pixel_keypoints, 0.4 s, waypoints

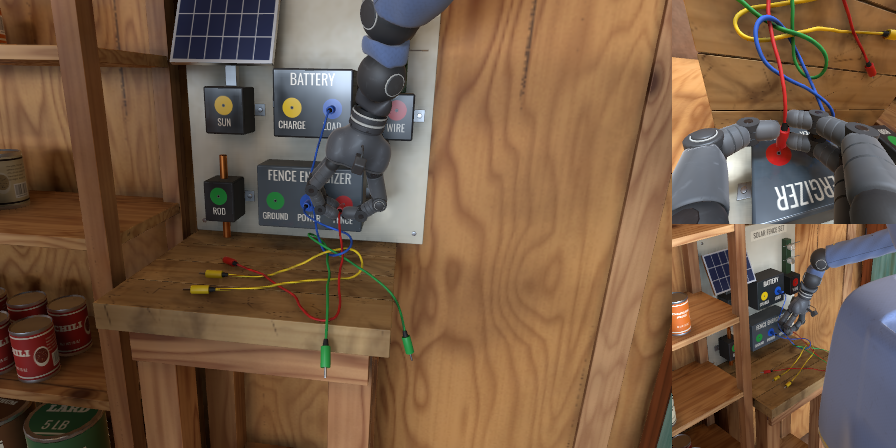R 5 -17 856, -25 81 54, -96 -27 -3, 5, tips 0 -15 158, 15 10 159, -15 13 160. Camera 1093, 2 -96 -29

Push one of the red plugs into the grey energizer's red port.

R520399513508485511498481512t500516490i500487493m500484492
